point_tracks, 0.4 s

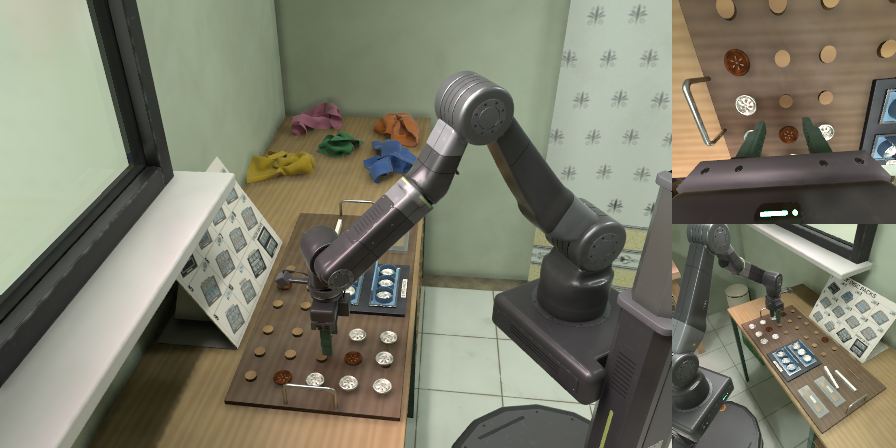R -13 237 1238, 5 84 54, 16 -54 83, 52. Base. Camera 938, -5 -84 -53
0: (325.5, 292.5, 1.174)
1: (325.8, 350.4, 1.209)
2: (331.7, 326.0, 1.268)
base: (0.000, 0.000, 0.000)

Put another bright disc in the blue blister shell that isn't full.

0: (309.8, 319.7, 1.136)
1: (310.4, 378.8, 1.171)
2: (317.2, 352.4, 1.231)
